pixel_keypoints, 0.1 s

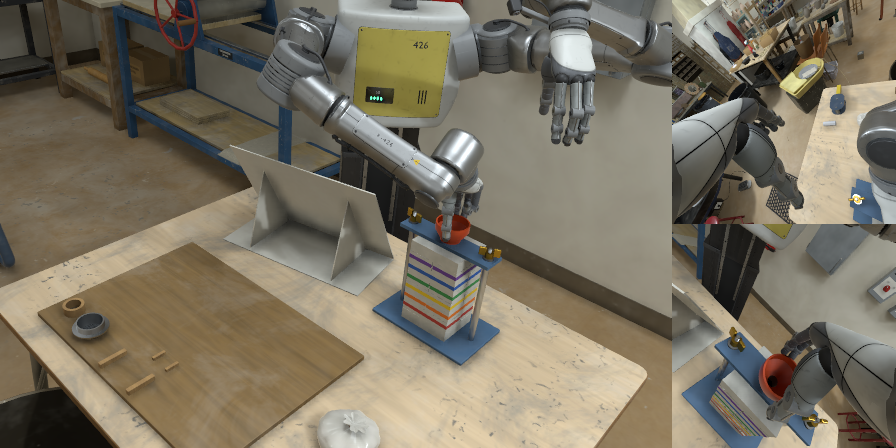R 243 -2 1328, -5 85 53, 48 -44 76, 83, tips 11 1 134, 25 100 136, 7 100 135, -11 43 71. L 361 -173 1067, -6 85 53, -2 -53 85, 104, tips 9 10 133, 25 -112 135, 6 -113 135, -11 -113 131. Base. Camera 953, 6 -85 -52

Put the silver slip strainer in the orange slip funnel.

R620409491603501494620472490t500501500i500500500m500500500r500500500 L730240500701325500724368500 B500500500
